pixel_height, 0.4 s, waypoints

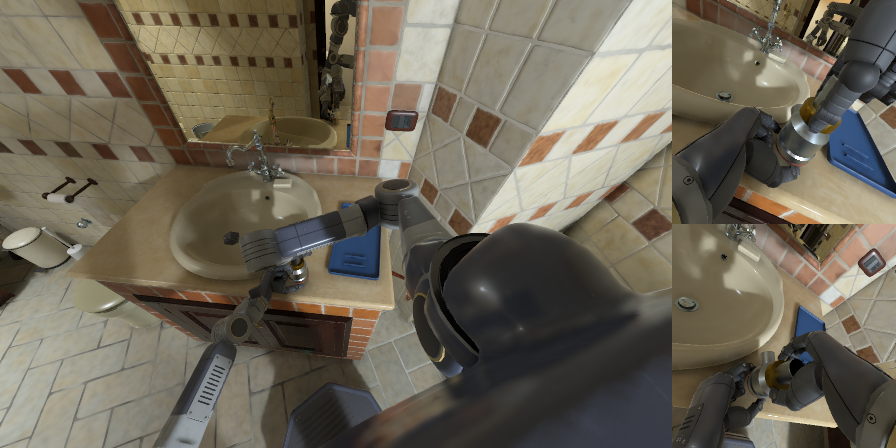R -118 552 354, -1 100 0, 32 0 95, 43, tips 14 16 124, 24 74 125, 6 75 125, -10 43 56, -22 42 50. L -127 643 348, 77 50 39, 46 0 -89, 32, tips 15 -14 124, 15 -79 125, 6 -45 63, -10 -42 56, -22 -41 51. Base. Head -35 48. Camera 671, 0 75 67, 100 0 0

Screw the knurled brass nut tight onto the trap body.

R294259119500500499485t502516498i499492499m500490498r500499500l501500500 L295276028500500500485t504467492i503531492m500500500r500500500l500500500 B500500500
